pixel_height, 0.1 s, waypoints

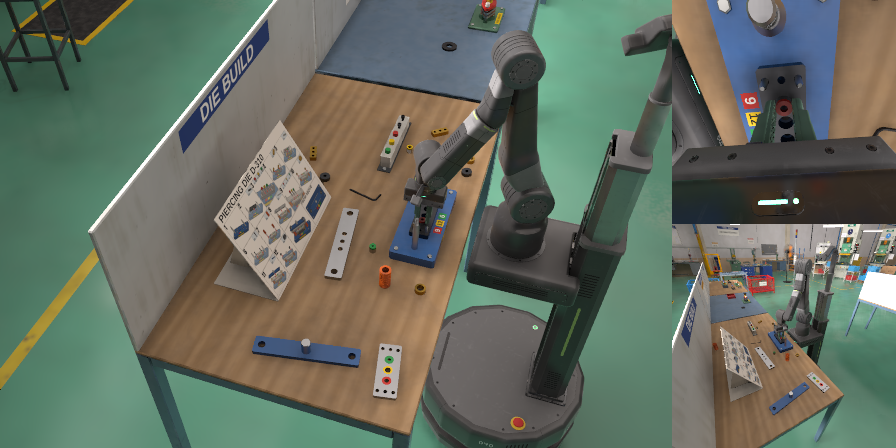R 224 1426 1400, -1 100 0, -94 -1 33, 19. Base. Camera 1493, -1 72 70, 100 2 0

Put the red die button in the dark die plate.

R422221052500499500481 B500500500
